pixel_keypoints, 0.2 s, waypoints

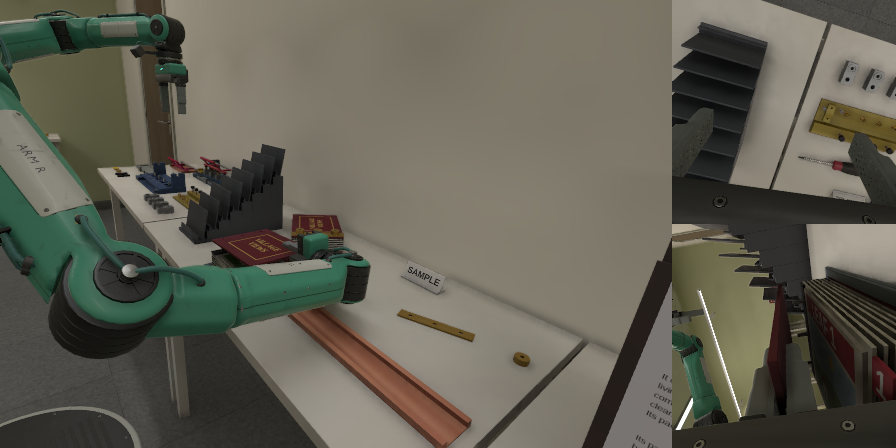R -106 54 800, -62 -21 76, 0 96 27, 5. L -484 -343 1058, -6 95 31, -71 -26 66, 110. Base. Camera 395, 6 -95 -31

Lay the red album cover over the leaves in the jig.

R482560499451531500451542498 L334262500 B500500500
